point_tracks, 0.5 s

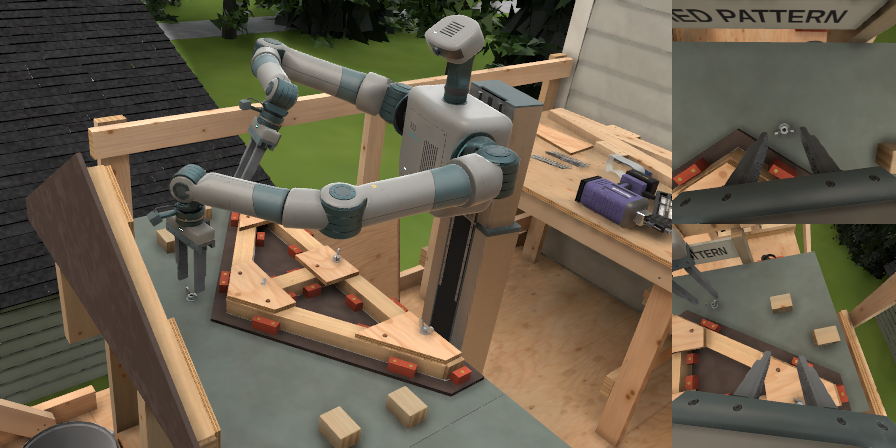R -259 -123 1826, -45 86 24, -32 -41 86, 48. L -346 135 1589, -9 86 49, -71 -41 58, 58. Base. Camera 977, 9 -87 -49
0: (259.1, 139.3, 1.797)
1: (243.1, 182.7, 1.796)
2: (238.2, 174.0, 1.855)
10: (189.3, 236.7, 1.530)
11: (180.8, 272.3, 1.612)
12: (199.6, 287.2, 1.567)
base: (0.000, 0.000, 0.000)

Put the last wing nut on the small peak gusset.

0: (259.1, 139.4, 1.797)
1: (243.1, 182.7, 1.797)
2: (238.2, 174.0, 1.855)
10: (189.5, 250.0, 1.547)
11: (181.1, 284.5, 1.629)
12: (199.7, 299.5, 1.584)
